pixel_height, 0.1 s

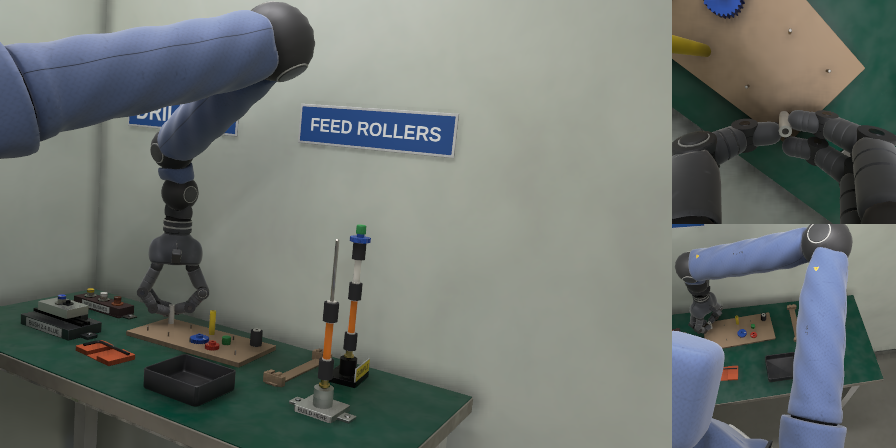R -320 410 1371, -1 100 0, -98 -1 -19, 3, tips 0 -14 158, 15 13 161, -15 9 159. Camera 441, 1 13 99, 100 -9 0

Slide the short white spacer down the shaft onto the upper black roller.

R171311033500500500497t500503499i500496498m500500500
